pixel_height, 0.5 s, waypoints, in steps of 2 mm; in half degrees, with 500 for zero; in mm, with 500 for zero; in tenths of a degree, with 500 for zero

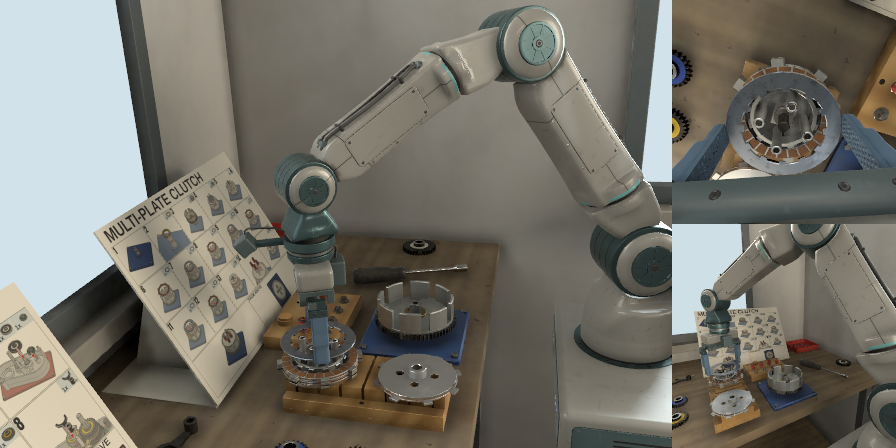R -54 484 849, 1 100 1, -14 0 99, 107. Base. Camera 1402, -2 35 94, 100 6 0

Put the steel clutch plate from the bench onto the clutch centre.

R317340453500500500495 B500500500
